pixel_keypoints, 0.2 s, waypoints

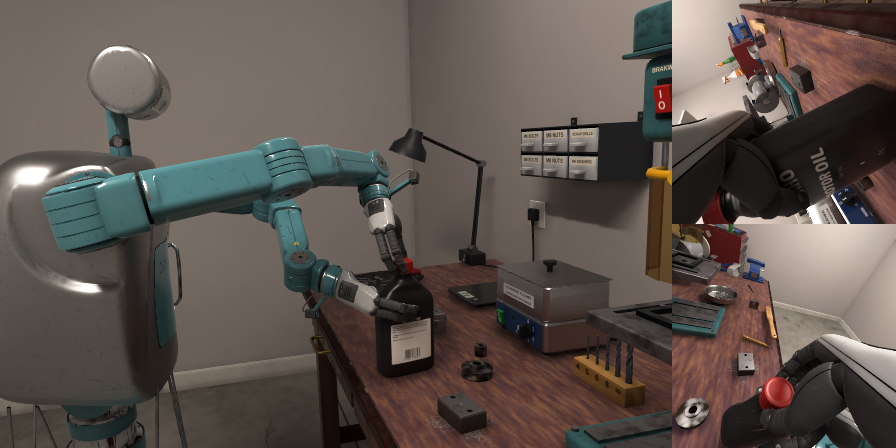R 129 78 979, 39 92 5, -29 18 -94, 36, tips 15 20 124, 21 72 126, 5 72 125. L 133 169 993, 90 24 35, -34 -12 93, 49, tips 14 -14 124, 21 -78 125, 4 -79 125. Camera 462, -6 -99 -16

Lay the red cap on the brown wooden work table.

R541473499566553493563561508t501508498i500494498m500498499 L512609500560620493572632507t505455485i499530492m500518495
